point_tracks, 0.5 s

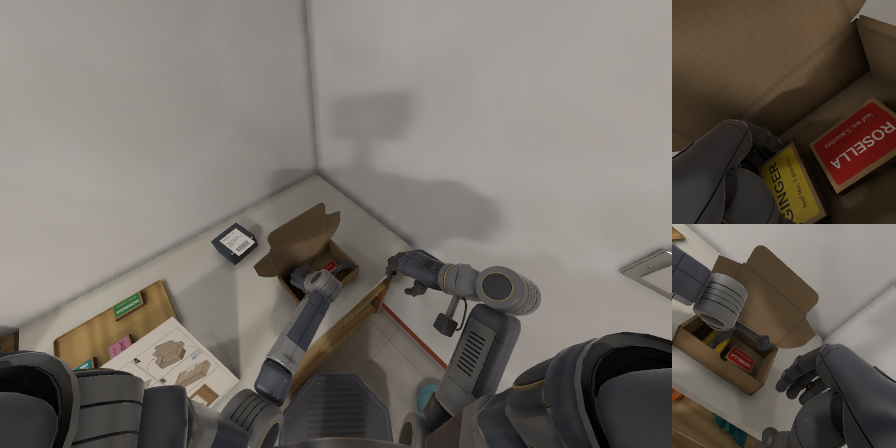R 160 145 557, -11 53 84, -66 -67 34, 39, tips 15 20 125, 21 73 126, 4 74 126, -13 74 122, -27 76 109. L -92 220 802, 0 64 77, 66 58 -47, 81, tips 15 2 125, 20 -94 126, 4 -93 125, -12 -93 122, -27 -90 109. Base. Camera 775, 0 -64 -77
0: (419.9, 263.3, 0.456)
1: (408.2, 290.5, 0.548)
2: (390.5, 272.6, 0.567)
3: (0.015, 0.020, 0.125)
4: (0.021, 0.073, 0.126)
5: (0.004, 0.074, 0.126)
6: (-0.013, 0.074, 0.122)
7: (-0.027, 0.076, 0.109)
10: (306.1, 268.2, 0.710)
11: (318.0, 294.6, 0.778)
12: (300.9, 274.6, 0.826)
13: (0.015, 0.002, 0.125)
14: (0.020, -0.094, 0.126)
15: (0.004, -0.093, 0.125)
16: (-0.012, -0.093, 0.122)
17: (-0.027, -0.090, 0.109)
base: (0.000, 0.000, 0.000)

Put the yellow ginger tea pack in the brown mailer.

0: (419.8, 263.3, 0.456)
1: (408.2, 290.5, 0.548)
2: (390.4, 272.6, 0.567)
10: (306.3, 268.5, 0.711)
11: (318.9, 295.6, 0.778)
12: (300.7, 274.3, 0.829)
13: (0.015, 0.006, 0.125)
14: (0.020, -0.098, 0.126)
15: (0.004, -0.097, 0.125)
16: (-0.012, -0.097, 0.122)
17: (-0.027, -0.094, 0.107)
